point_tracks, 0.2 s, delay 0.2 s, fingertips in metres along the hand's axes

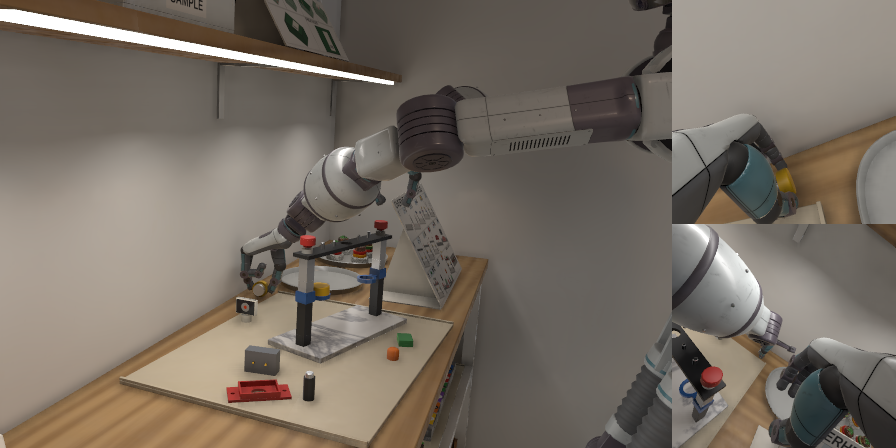R 140 -63 1552, -5 98 19, -95 -11 29, 43, tips 21 26 153, 34 90 155, 9 90 154. L -191 154 1622, -8 94 32, 98 13 -14, 18, tips 22 -31 153, 23 -85 155, 9 -54 89. Base. Camera 1327, 5 -98 -19
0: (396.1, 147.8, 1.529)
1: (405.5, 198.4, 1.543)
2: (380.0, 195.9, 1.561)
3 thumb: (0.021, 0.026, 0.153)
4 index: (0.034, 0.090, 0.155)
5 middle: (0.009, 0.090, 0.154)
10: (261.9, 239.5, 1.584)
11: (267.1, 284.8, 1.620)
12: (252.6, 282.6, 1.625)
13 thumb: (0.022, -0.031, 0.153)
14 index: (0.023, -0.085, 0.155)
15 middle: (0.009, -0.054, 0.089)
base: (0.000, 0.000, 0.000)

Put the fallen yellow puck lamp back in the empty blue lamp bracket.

0: (396.2, 147.4, 1.529)
1: (405.6, 198.1, 1.543)
2: (380.1, 195.6, 1.562)
10: (262.2, 230.2, 1.579)
11: (264.4, 275.3, 1.616)
12: (255.7, 274.0, 1.619)
13 thumb: (0.022, -0.044, 0.150)
14 index: (0.024, -0.073, 0.152)
15 middle: (0.009, -0.054, 0.083)
